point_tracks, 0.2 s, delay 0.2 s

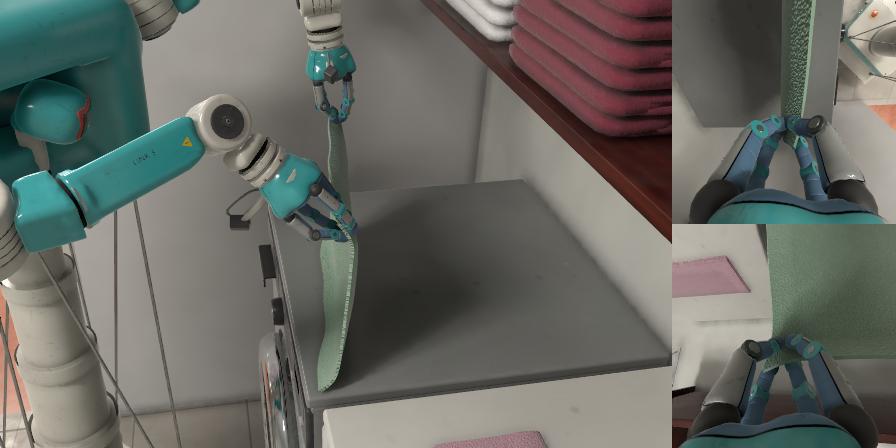R 11 5 975, 72 57 39, 45 -81 36, 3, tips 0 -10 125, 11 0 127, 0 7 128, -9 0 126. L 4 -188 1286, 15 85 51, -66 47 -58, 3, tips 0 7 123, 3 0 123, 0 -9 125, -12 0 126. Camera 1619, 0 -86 -52
0: (274.4, 171.6, 0.929)
1: (339.0, 233.7, 0.971)
2: (347.0, 219.3, 0.979)
3: (0.000, -0.010, 0.125)
4: (0.011, 0.000, 0.127)
5: (0.000, 0.007, 0.128)
6: (-0.009, 0.000, 0.126)
10: (326.7, 47.9, 1.225)
11: (333.1, 117.2, 1.280)
12: (341.7, 112.2, 1.293)
13: (0.000, 0.007, 0.123)
14: (0.003, 0.000, 0.123)
15: (0.000, -0.009, 0.125)
16: (-0.012, 0.000, 0.126)

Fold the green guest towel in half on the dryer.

0: (303.7, 223.4, 0.969)
1: (378.3, 269.0, 0.999)
2: (383.3, 255.6, 1.005)
3: (0.000, 0.007, 0.116)
4: (-0.013, 0.000, 0.111)
5: (0.000, -0.020, 0.113)
6: (0.014, 0.000, 0.112)
10: (352.8, 80.4, 1.255)
11: (368.9, 144.7, 1.309)
12: (376.1, 139.0, 1.319)
13: (0.000, -0.004, 0.116)
14: (-0.014, 0.000, 0.112)
15: (0.000, 0.013, 0.111)
16: (0.013, 0.000, 0.112)
